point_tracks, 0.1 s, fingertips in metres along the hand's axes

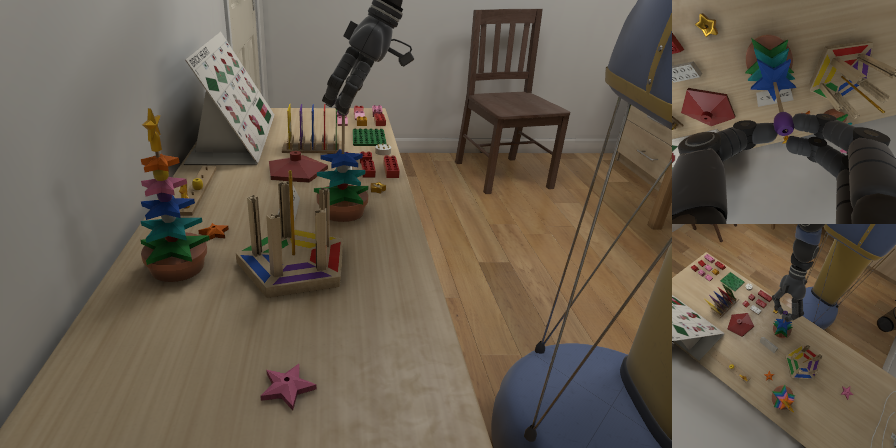R 2 -223 977, -46 82 34, -18 29 -94, 13, tips 0 -19 159, 15 18 160, -15 14 159. Camera 1245, 0 -87 -49
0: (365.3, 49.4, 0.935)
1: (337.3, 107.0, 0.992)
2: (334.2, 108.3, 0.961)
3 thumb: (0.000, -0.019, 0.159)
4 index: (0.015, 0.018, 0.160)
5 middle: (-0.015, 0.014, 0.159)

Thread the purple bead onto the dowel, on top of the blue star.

0: (364.9, 64.5, 0.949)
1: (336.7, 120.8, 0.999)
2: (334.8, 121.8, 0.981)
3 thumb: (0.000, -0.016, 0.157)
4 index: (0.015, 0.014, 0.159)
